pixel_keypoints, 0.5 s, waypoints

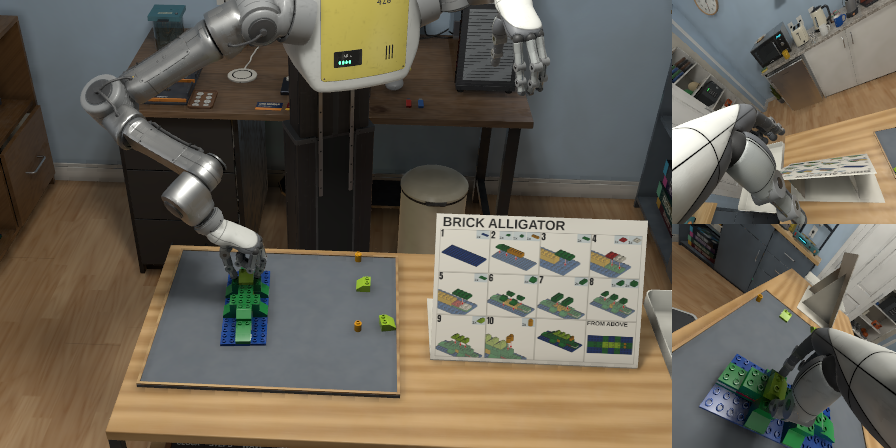R -198 107 1814, 0 82 57, 100 3 -4, 20, tips 14 26 134, 20 76 135, 7 48 68, -11 47 60. L 321 -279 1538, -1 81 59, -36 -55 76, 104, tips 9 10 133, 25 -112 135, 6 -113 135, -11 -113 131. Base. Camera 1222, 1 -81 -58

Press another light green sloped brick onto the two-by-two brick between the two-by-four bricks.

R423490494415555497435560493t499497500i497503500m499499511r500497510 L679183500654255500688296500 B500500500
